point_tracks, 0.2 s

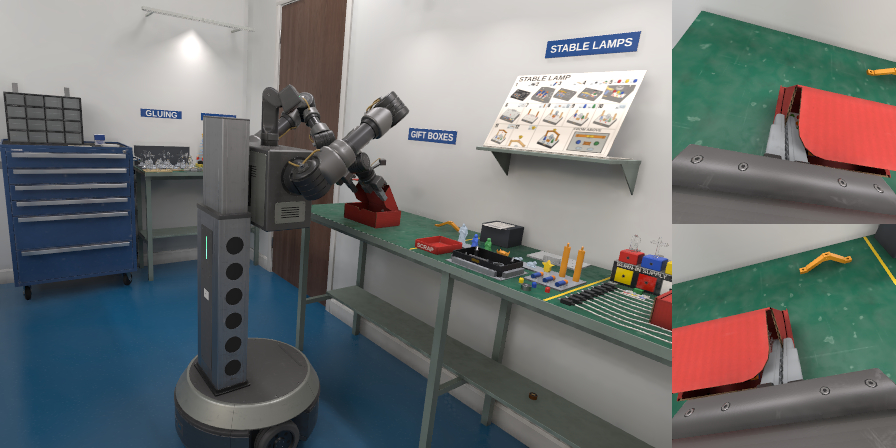R 198 -111 1801, 53 60 59, 60 21 -77, 2. L 82 -156 1953, 54 61 59, 58 24 -78, 2. Base. Camera 418, 7 -97 -23
0: (368.3, 177.2, 1.730)
1: (380.5, 195.9, 1.809)
2: (384.2, 196.8, 1.792)
10: (339.1, 170.6, 1.882)
11: (354.6, 189.0, 1.944)
12: (351.7, 188.1, 1.961)
base: (0.000, 0.000, 0.000)

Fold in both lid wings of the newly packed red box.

0: (363.6, 185.2, 1.724)
1: (378.7, 200.0, 1.807)
2: (382.0, 200.8, 1.791)
10: (334.4, 178.1, 1.877)
11: (352.4, 192.9, 1.943)
12: (349.7, 192.1, 1.958)
